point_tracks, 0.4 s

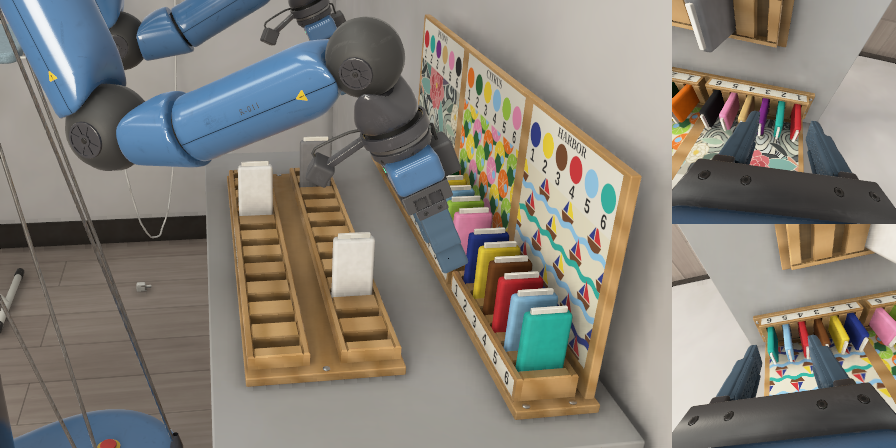R 115 20 846, 39 80 46, -16 -44 89, 60. L 12 -258 1410, 39 80 46, -16 -44 89, 60. Base. Camera 1412, 3 -90 -44
0: (402.2, 148.1, 0.791)
1: (452.1, 259.1, 0.811)
2: (431.3, 225.4, 0.881)
10: (314.9, 18.2, 1.355)
11: (338.1, 73.5, 1.445)
12: (345.4, 85.7, 1.375)
base: (0.000, 0.000, 0.000)

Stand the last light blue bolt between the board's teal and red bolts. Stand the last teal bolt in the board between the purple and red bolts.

done
